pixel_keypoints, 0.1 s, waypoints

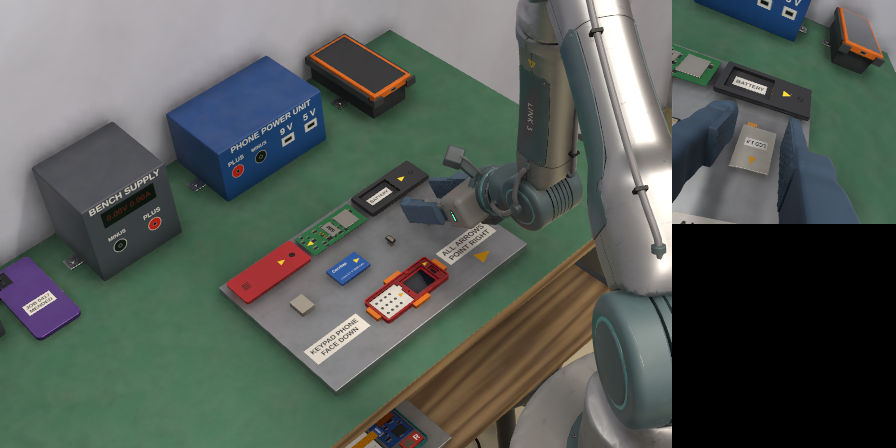R 144 -49 1607, -45 -4 89, 75 -56 35, 41. Camera 1173, -9 -70 -71

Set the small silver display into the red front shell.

R644458505582474505613438504
